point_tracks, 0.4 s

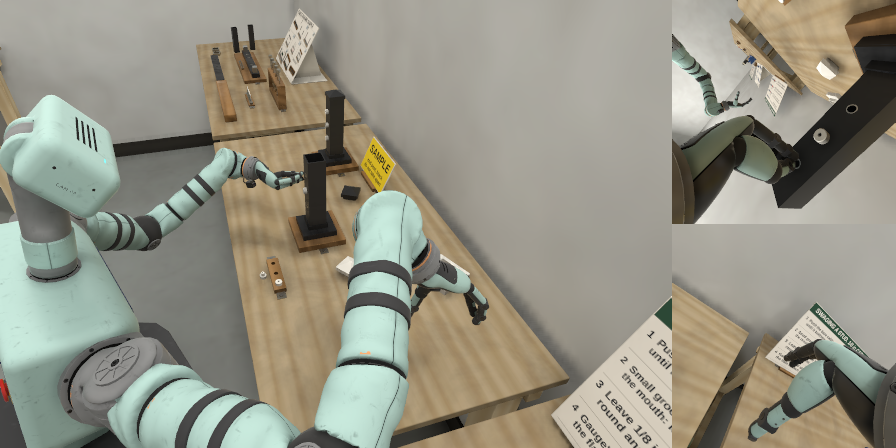R 158 134 671, 0 79 62, 100 2 -1, 81, tips 13 -10 103, 18 89 104, 3 90 105. L -99 -129 1209, 96 -17 23, -29 -59 75, 0, tips 11 -36 102, 20 -42 105, 3 -42 106. Base. Camera 850, 1 -79 -61
0: (454.3, 252.5, 0.597)
1: (407.1, 311.7, 0.671)
2: (474.5, 313.0, 0.670)
3: (0.013, -0.010, 0.103)
4: (0.018, 0.089, 0.104)
5: (0.003, 0.090, 0.105)
10: (253.9, 182.2, 1.182)
11: (297.5, 173.5, 1.217)
12: (299.2, 177.3, 1.202)
13: (0.011, -0.036, 0.102)
14: (0.020, -0.042, 0.105)
15: (0.003, -0.042, 0.106)
base: (0.000, 0.000, 0.000)

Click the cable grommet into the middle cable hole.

0: (454.1, 252.5, 0.597)
1: (406.9, 311.7, 0.671)
2: (474.3, 313.0, 0.670)
10: (259.6, 181.3, 1.185)
11: (302.9, 172.7, 1.220)
12: (304.7, 176.5, 1.205)
13: (0.011, -0.037, 0.102)
14: (0.020, -0.041, 0.105)
15: (0.003, -0.041, 0.105)
base: (0.000, 0.000, 0.001)
